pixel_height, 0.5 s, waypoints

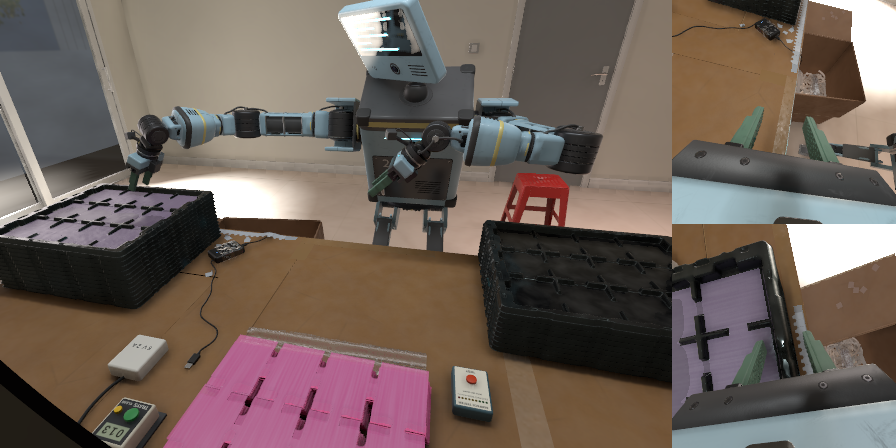R -662 391 1118, -50 86 12, 24 1 97, 52. L 98 352 925, -70 69 18, 25 0 97, 55. Camera 560, -1 45 89, 100 3 0

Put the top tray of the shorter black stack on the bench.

R136173206500500500504 L374186208
